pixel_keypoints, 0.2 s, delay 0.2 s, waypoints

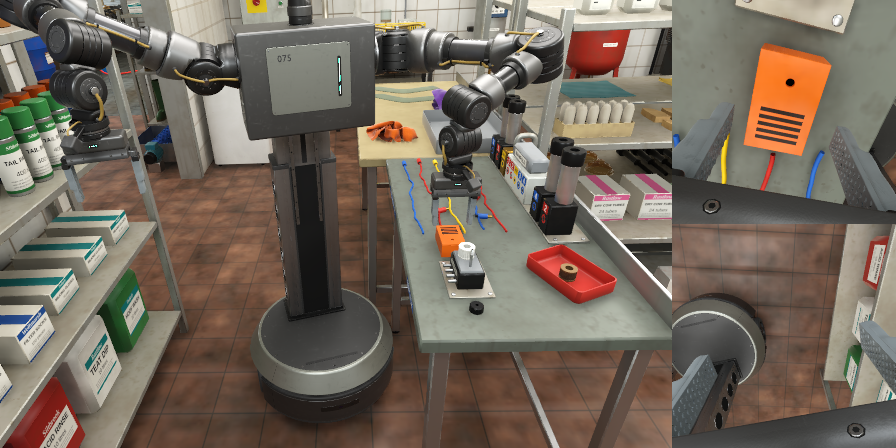R -465 -68 953, 4 86 50, -97 16 -20, 110. L 289 -11 1147, 4 87 50, -100 2 3, 74. Base. Camera 660, -4 -86 -50

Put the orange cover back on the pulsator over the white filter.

R258367500 L618450518594513518632512518 B500500499
